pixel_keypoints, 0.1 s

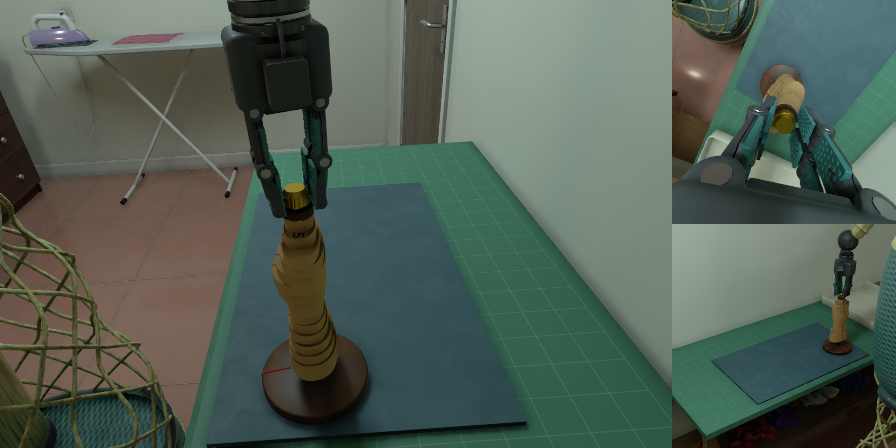R -42 -38 438, 6 82 56, 96 -21 20, 28. Camera 498, -5 -84 -54

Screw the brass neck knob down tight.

R438232483419435481490415491
